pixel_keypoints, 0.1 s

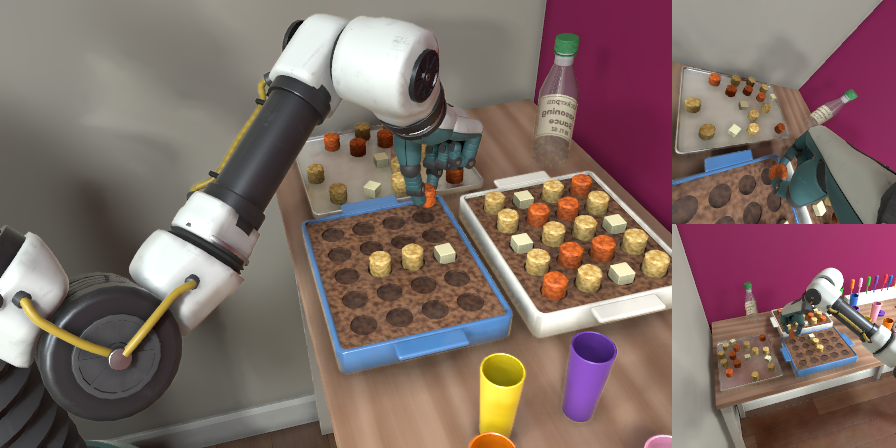R 103 -41 714, 8 78 62, 54 -56 64, 8, tips 15 31 124, 15 64 125, 7 45 62, -10 42 56, -22 41 51. Base. Camera 487, -8 -78 -61

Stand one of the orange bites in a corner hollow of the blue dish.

R588323516583469518591455510t501510498i501490497m500500500r500500501l500500500 B500500500
